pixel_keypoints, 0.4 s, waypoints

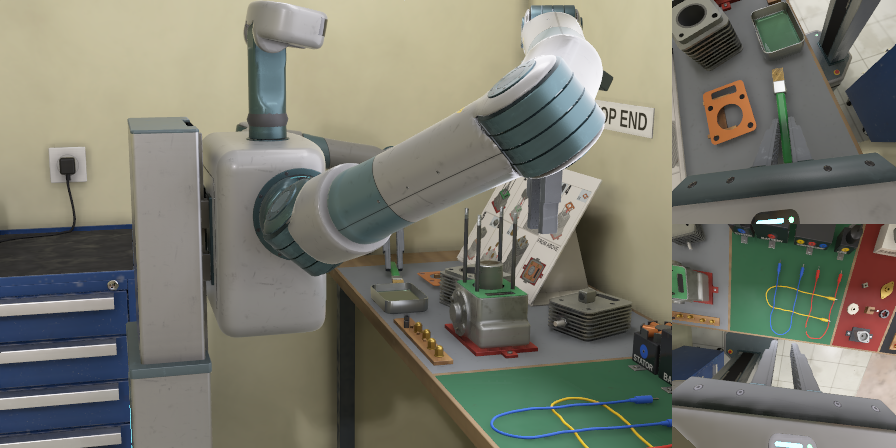R 287 -2 1270, 0 98 21, 22 20 -95, 24. L 137 98 2157, 2 95 -31, -100 1 -3, 17. Base. Camera 1428, 0 -98 -21

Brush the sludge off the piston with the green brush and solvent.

R708368500 L562455450559530449568530449 B500500500
